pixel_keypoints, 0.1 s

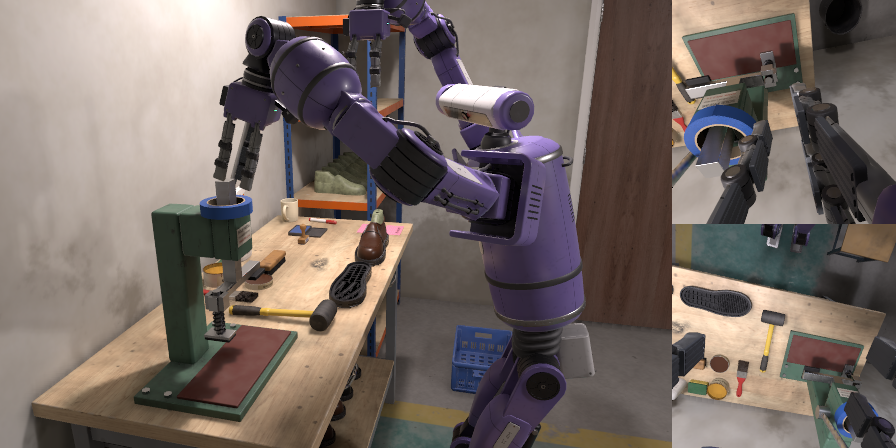R 80 -327 1255, 2 95 30, -27 29 -92, 128. L -185 -98 1008, -29 89 35, -23 29 -93, 26. Camera 718, -2 -95 -30

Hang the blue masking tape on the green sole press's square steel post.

R533212501 L423327482402423482412416483
